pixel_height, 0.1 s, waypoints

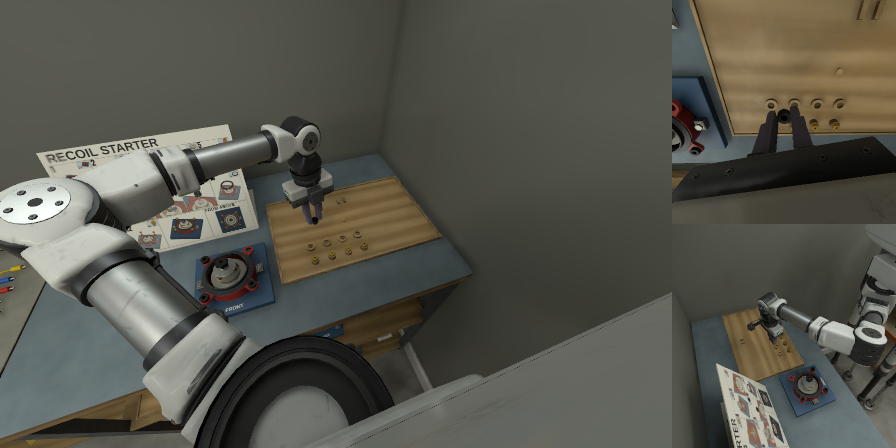R -59 472 425, 6 100 -7, 84 -1 54, 19. Base. Camera 575, 0 76 65, 100 0 0

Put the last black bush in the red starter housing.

R283222110500545501490 B500500500
